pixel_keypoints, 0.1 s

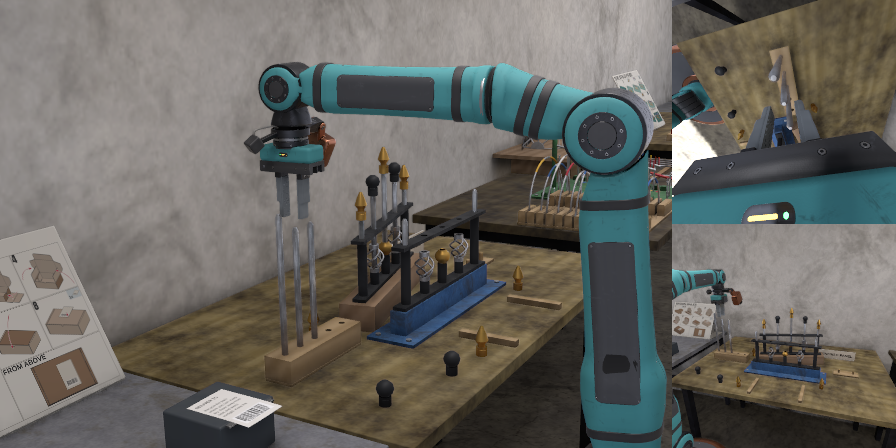R -77 -24 1565, 3 97 23, -84 -10 54, 30. Base. Camera 1410, -3 -97 -23

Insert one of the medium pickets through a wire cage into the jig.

R455389502 B500500500
